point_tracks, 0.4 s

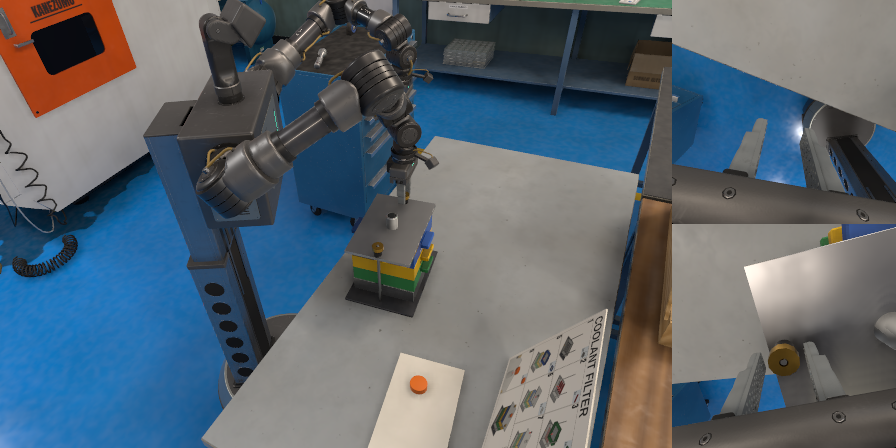R 194 -83 1353, 9 76 64, -39 62 -68, 41. L 219 -361 1591, 9 76 64, -36 62 -69, 35. Base. Camera 1041, -9 -76 -64
0: (403.0, 157.8, 1.276)
1: (406.3, 187.6, 1.373)
2: (399.9, 199.9, 1.332)
10: (400.3, 80.9, 1.514)
11: (398.1, 119.1, 1.572)
12: (402.6, 111.3, 1.610)
base: (0.000, 0.000, 0.000)

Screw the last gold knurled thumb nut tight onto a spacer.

0: (403.1, 157.8, 1.277)
1: (404.3, 191.6, 1.360)
2: (402.2, 195.8, 1.346)
10: (400.3, 81.0, 1.514)
11: (398.1, 119.1, 1.571)
12: (402.5, 111.4, 1.610)
